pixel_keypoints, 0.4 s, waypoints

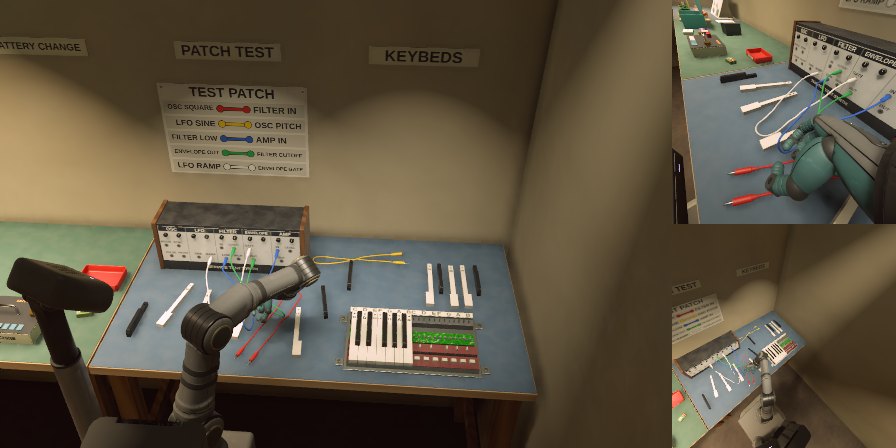R -211 251 1641, -39 91 13, -47 -32 82, 11, tips 14 23 90, 14 56 92, 5 37 62. Base. Camera 1244, 0 -81 -58

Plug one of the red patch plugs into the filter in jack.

R442616505431683503420674499t500500500i500501500m500500500
